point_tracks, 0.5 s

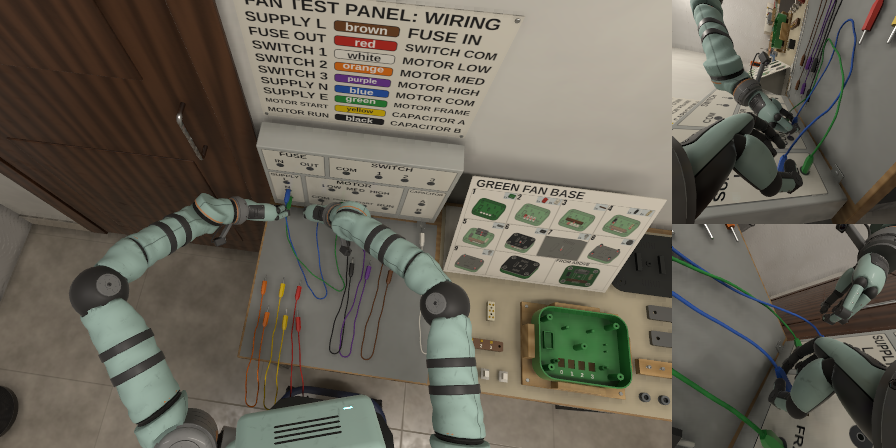R -42 -28 1179, 12 -7 99, -97 -23 10, 0, tips 15 30 90, 17 48 93, 6 38 52. L -153 -37 1129, 22 -19 96, -98 -7 21, 10, tips 14 -23 91, 14 -56 92, 5 -36 62. Base. Camera 1146, 0 -36 -93
0: (311.7, 215.0, 1.060)
1: (322.9, 213.5, 1.178)
2: (315.5, 211.8, 1.180)
3: (0.015, 0.030, 0.090)
4: (0.017, 0.048, 0.093)
5: (0.006, 0.038, 0.052)
10: (257.1, 216.4, 1.015)
11: (269.7, 208.0, 1.133)
12: (280.9, 208.7, 1.126)
13: (0.014, -0.023, 0.091)
14: (0.014, -0.056, 0.092)
15: (0.005, -0.036, 0.062)
base: (0.000, 0.000, 0.000)

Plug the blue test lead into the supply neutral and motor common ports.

0: (311.9, 211.1, 1.064)
1: (323.0, 210.0, 1.182)
2: (315.8, 208.3, 1.184)
3: (0.018, 0.039, 0.086)
4: (0.018, 0.038, 0.087)
5: (0.006, 0.038, 0.053)
10: (257.1, 216.5, 1.014)
11: (269.6, 208.1, 1.133)
12: (280.9, 208.8, 1.126)
13: (0.014, -0.023, 0.090)
14: (0.014, -0.055, 0.091)
15: (0.006, -0.037, 0.063)
